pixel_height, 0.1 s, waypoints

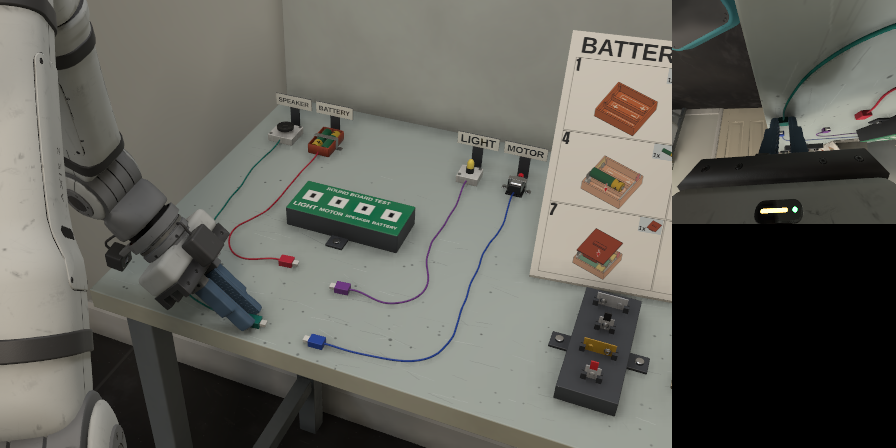R -113 665 709, 67 71 -20, 29 -1 96, 13. Camera 680, -1 60 80, 100 1 0

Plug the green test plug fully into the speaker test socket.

R248295037500500500494
